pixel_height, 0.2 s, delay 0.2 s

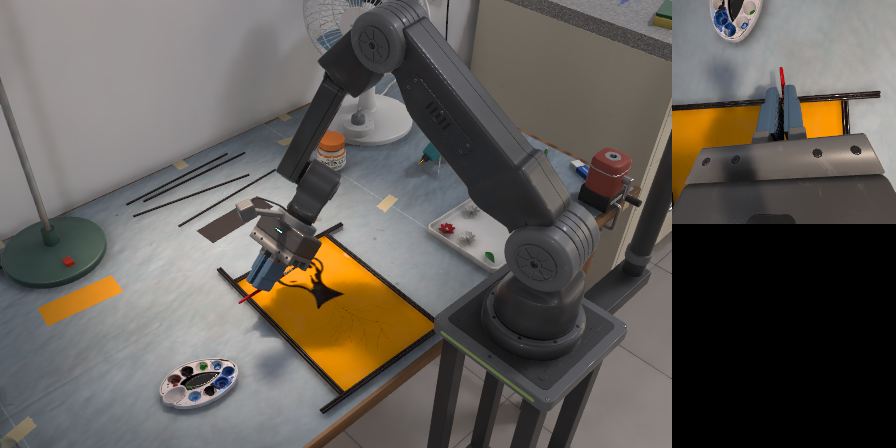R -118 796 806, -52 71 -48, -68 0 73, 5. Camera 861, 0 64 77, 100 0 0

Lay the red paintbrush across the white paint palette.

R230313071500464500501
